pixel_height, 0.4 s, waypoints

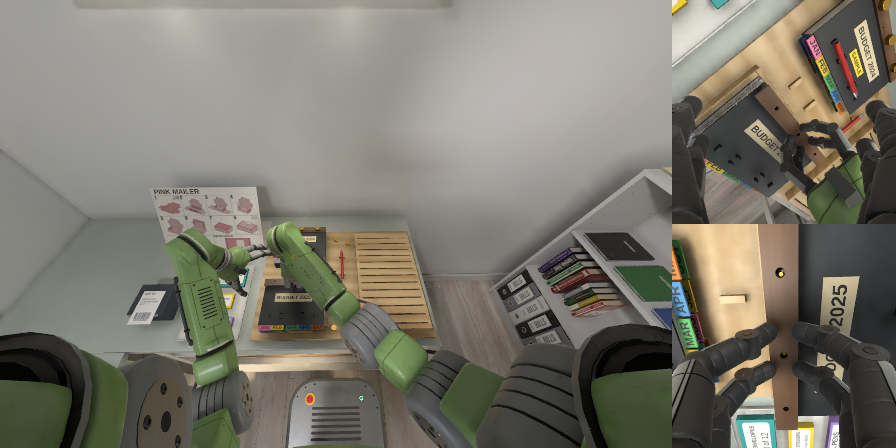R -138 736 347, -1 100 0, 1 0 -100, 11, tips 19 -12 145, 18 14 145, -18 14 146, -18 -15 146. L -257 641 337, 21 93 31, 53 -37 76, 126, tips 18 74 147, 18 -74 147, -18 -74 147, -18 74 147. Base. Camera 861, 0 77 63, 100 0 0

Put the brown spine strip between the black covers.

R296280120500500500489t500509496i500484493m500484493r500517493 L254269220500500500500 B500500500
